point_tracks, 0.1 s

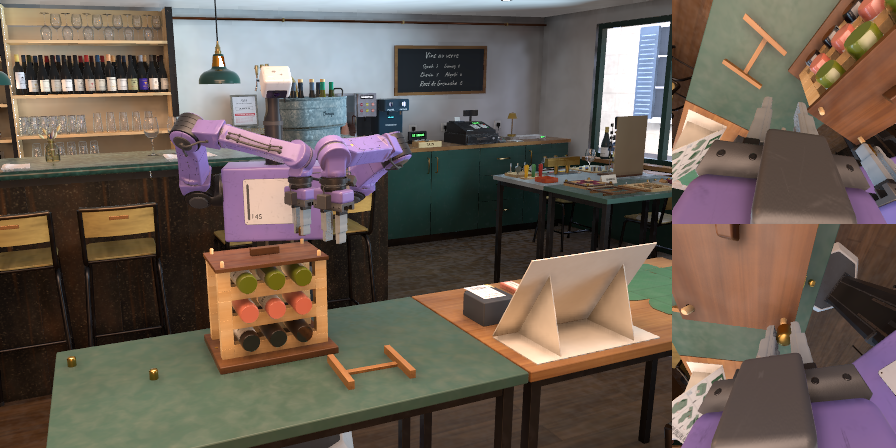R -97 16 1763, 2 97 22, -66 -15 73, 21. L -4 33 1558, 2 97 22, -74 -14 66, 34. Base. Camera 1507, -2 -98 -22
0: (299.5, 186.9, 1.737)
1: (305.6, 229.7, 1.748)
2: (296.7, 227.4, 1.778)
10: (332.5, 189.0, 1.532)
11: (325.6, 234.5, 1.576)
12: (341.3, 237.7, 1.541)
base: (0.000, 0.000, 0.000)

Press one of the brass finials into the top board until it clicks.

0: (299.5, 189.5, 1.737)
1: (303.2, 231.6, 1.757)
2: (298.9, 230.5, 1.771)
10: (332.3, 189.0, 1.532)
11: (325.5, 234.4, 1.576)
12: (341.2, 237.6, 1.541)
